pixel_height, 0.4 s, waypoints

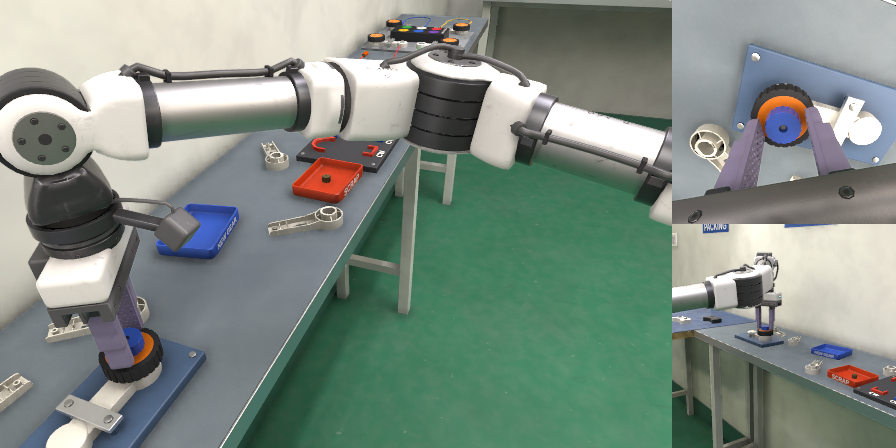R -219 358 337, 0 100 0, 14 0 -99, 37. Camera 424, -2 56 83, 100 3 0

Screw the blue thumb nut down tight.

R124336067500500500464
